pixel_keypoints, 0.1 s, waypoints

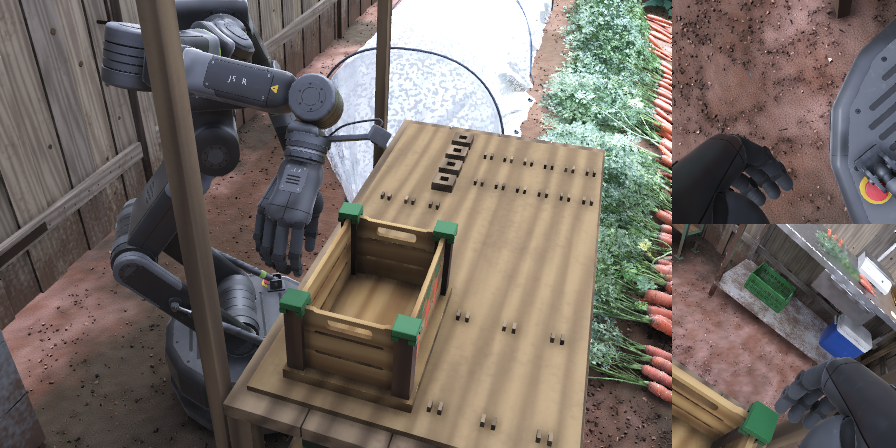R -50 46 957, 1 82 57, -36 54 -76, 43, tips 15 17 124, 21 76 126, 4 76 125, -12 77 121, -28 79 109. L -147 20 2172, -64 66 39, -76 -49 -41, 42, tips 15 -18 125, 21 -75 125, 4 -75 125, -12 -76 122, -27 -78 109. Base. Camera 1672, -1 -82 -57

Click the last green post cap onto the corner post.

R450383511465467519441515501t500487500i500514500m500515500r500514500l501510500 L478471500449502501461513499t500500499i500500500m500500500r500500500l500500500 B500500500
